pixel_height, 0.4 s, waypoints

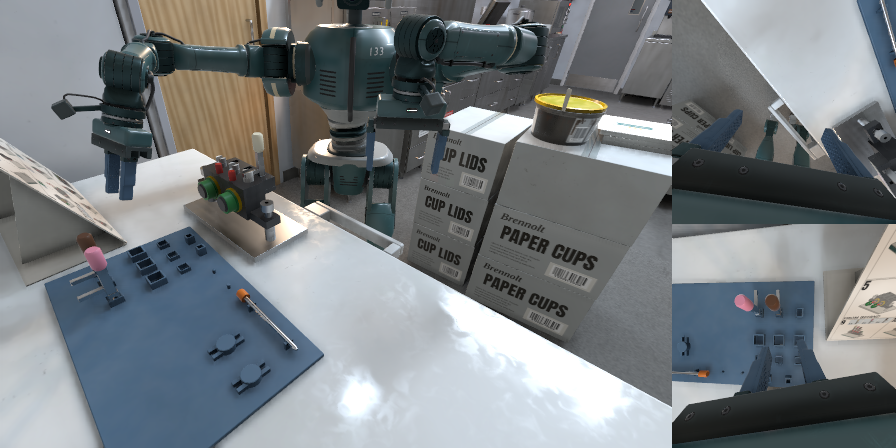R -401 315 564, -20 93 -31, -84 0 54, 36. L 129 264 589, 0 100 0, -100 0 7, 110. Base. Camera 498, 1 56 83, 100 -2 0

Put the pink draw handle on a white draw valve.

R118189184499500501500 L401163234500500500500 B513519568
